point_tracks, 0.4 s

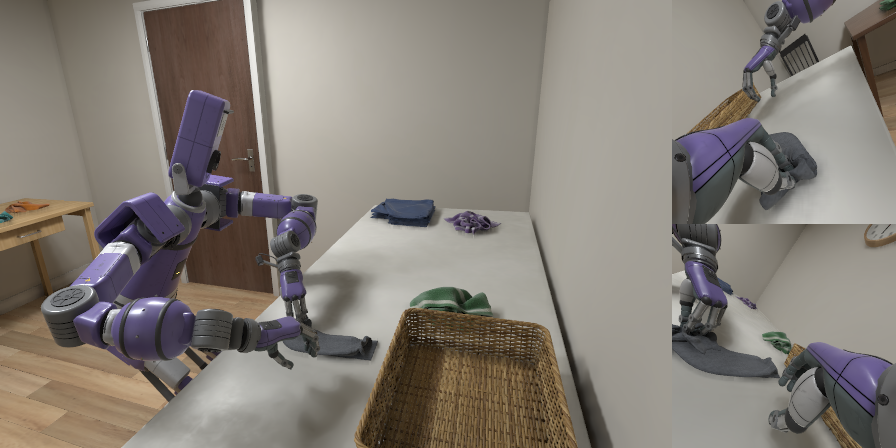R -83 289 898, 39 79 47, 75 -57 33, 36, tips 15 21 125, 21 72 125, 4 73 125, -13 73 121. L -122 270 1136, 8 98 18, -25 -15 96, 0, tips 15 -36 125, 21 -52 126, 1 -51 125, -13 -47 121. Base. Camera 1393, -5 -95 -30
0: (272.1, 317.3, 0.841)
1: (287.2, 363.0, 0.889)
2: (307.4, 345.7, 0.907)
3: (0.015, 0.021, 0.125)
4: (0.021, 0.072, 0.125)
5: (0.004, 0.073, 0.125)
6: (-0.013, 0.073, 0.121)
10: (286.9, 278.6, 1.114)
11: (290.7, 318.4, 1.146)
12: (291.8, 321.2, 1.126)
13: (0.015, -0.036, 0.125)
14: (0.021, -0.052, 0.126)
15: (0.001, -0.051, 0.125)
16: (-0.013, -0.047, 0.121)
base: (0.000, 0.000, 0.000)

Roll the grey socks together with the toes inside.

0: (272.3, 317.5, 0.841)
1: (287.4, 363.3, 0.889)
2: (307.7, 345.9, 0.907)
6: (-0.013, 0.073, 0.122)
10: (287.5, 275.9, 1.092)
11: (290.6, 314.7, 1.133)
12: (292.1, 317.9, 1.115)
13: (0.021, -0.081, 0.101)
14: (0.018, -0.025, 0.112)
15: (0.005, -0.039, 0.119)
16: (-0.013, -0.048, 0.121)
